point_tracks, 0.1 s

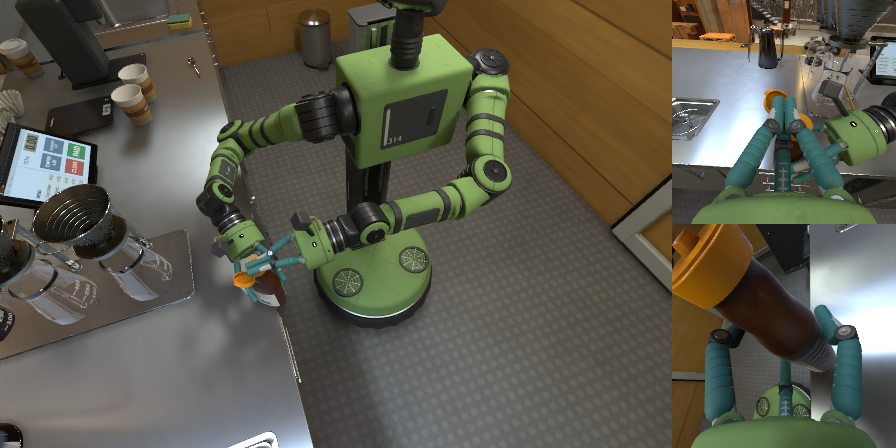R -134 132 724, 58 81 -12, -79 52 -32, 77. L -151 81 618, -93 36 -11, -37 -93 4, 2. Camera 1638, -4 -56 -83
0: (241.4, 239.4, 0.739)
1: (291.1, 272.3, 0.740)
2: (252.2, 298.7, 0.709)
10: (313.6, 243.5, 0.631)
11: (249.7, 262.3, 0.618)
12: (254.1, 273.5, 0.617)

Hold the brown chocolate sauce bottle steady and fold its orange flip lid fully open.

0: (241.6, 240.1, 0.741)
1: (289.8, 273.8, 0.740)
2: (254.4, 298.1, 0.712)
10: (313.3, 243.9, 0.631)
11: (249.7, 263.3, 0.618)
12: (253.6, 273.6, 0.617)
